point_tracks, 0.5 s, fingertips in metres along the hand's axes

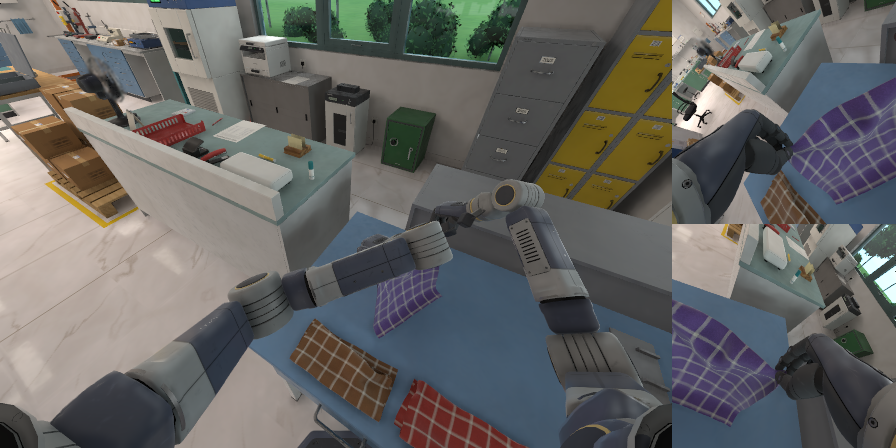R 299 31 710, 0 72 70, -51 -60 62, 0, tips 18 46 121, 23 59 125, 4 53 123, -12 52 121, -27 54 110. L 108 110 631, 1 72 70, 50 60 -62, 0, tips 18 -47 122, 22 -59 127, 5 -50 123, -13 -47 122, -28 -50 109. Base. Head 0 44. Camera 1561, 0 -72 -70
0: (452.1, 201.6, 0.626)
1: (441.1, 236.0, 0.704)
2: (435.8, 231.7, 0.716)
3 thumb: (0.018, 0.046, 0.121)
4 index: (0.023, 0.059, 0.125)
5 middle: (0.004, 0.053, 0.123)
6 ring: (-0.012, 0.052, 0.121)
7 little: (-0.027, 0.054, 0.110)
10: (383.1, 233.9, 0.547)
11: (379.4, 268.7, 0.625)
12: (374.7, 263.2, 0.637)
13 thumb: (0.018, -0.047, 0.122)
14 index: (0.022, -0.059, 0.127)
15 middle: (0.005, -0.050, 0.123)
16 ring: (-0.013, -0.047, 0.122)
17 little: (-0.028, -0.050, 0.109)
base: (0.000, 0.000, 0.000)
head: (0.001, 0.769)

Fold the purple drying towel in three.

0: (470.0, 198.9, 0.578)
1: (455.5, 236.4, 0.655)
2: (451.1, 231.2, 0.669)
3 thumb: (0.020, 0.074, 0.105)
4 index: (0.020, 0.037, 0.116)
5 middle: (0.004, 0.048, 0.120)
10: (382.2, 215.6, 0.538)
11: (377.9, 253.3, 0.615)
12: (374.9, 247.4, 0.629)
13 thumb: (0.020, -0.075, 0.104)
14 index: (0.019, -0.032, 0.115)
15 middle: (0.005, -0.044, 0.120)
